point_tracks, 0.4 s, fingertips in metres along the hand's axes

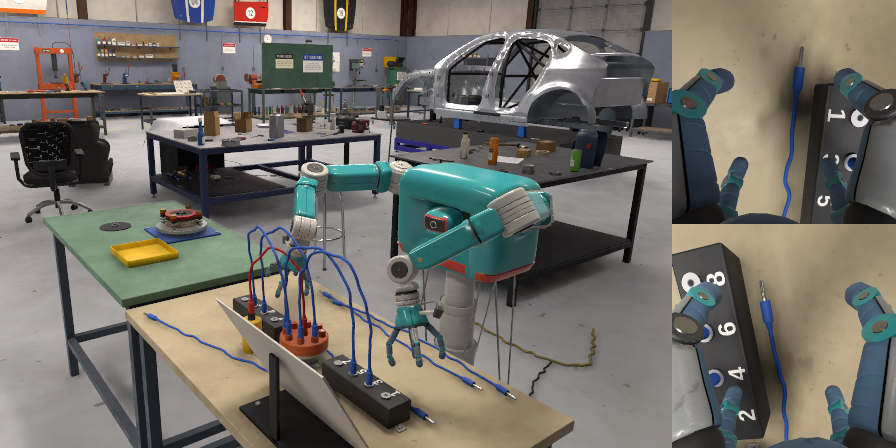R -154 186 1814, -27 81 52, 90 41 -17, 121, tips 0 -67 123, 67 0 123, 0 67 123, -68 0 123. L 193 319 1374, 15 99 -7, -6 -7 -100, 103, tips 0 58 124, 58 0 123, 0 -58 123, -59 0 123. Base. Camera 803, 2 -96 -28
0: (295.2, 252.2, 1.752)
1: (266.5, 272.7, 1.826)
2: (306.1, 291.8, 1.802)
3 thumb: (0.000, -0.067, 0.123)
4 index: (0.067, 0.000, 0.123)
5 middle: (0.000, 0.067, 0.123)
6 ring: (-0.068, 0.000, 0.123)
10: (408.0, 306.7, 1.382)
11: (418.3, 361.3, 1.312)
12: (414.2, 352.7, 1.435)
13 thumb: (0.000, 0.058, 0.124)
14 index: (0.058, 0.000, 0.123)
15 middle: (0.000, -0.058, 0.123)
16 ring: (-0.059, 0.000, 0.123)
base: (0.000, 0.000, 0.000)

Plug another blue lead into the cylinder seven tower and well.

0: (294.9, 266.5, 1.759)
1: (263.7, 282.9, 1.831)
2: (304.6, 300.1, 1.836)
10: (408.4, 325.1, 1.389)
11: (419.7, 378.5, 1.308)
12: (425.1, 371.4, 1.426)
13 thumb: (0.000, 0.057, 0.123)
14 index: (0.058, 0.000, 0.124)
15 middle: (0.000, -0.058, 0.124)
